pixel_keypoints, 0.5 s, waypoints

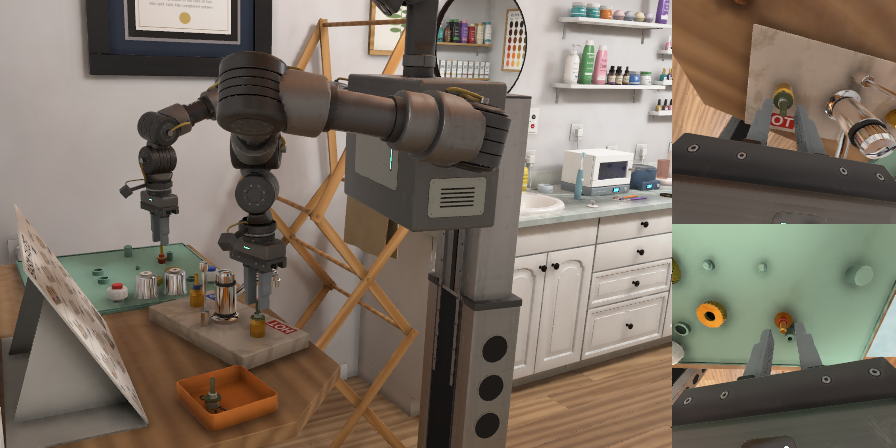R -457 38 1740, -3 97 25, -71 -19 68, 28. L -147 143 1252, -3 97 24, -71 -19 68, 28. Base. Camera 550, 3 -97 -24

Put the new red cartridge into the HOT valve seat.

R323453500330523500320517500 L422525501418615493425619508 B500500500
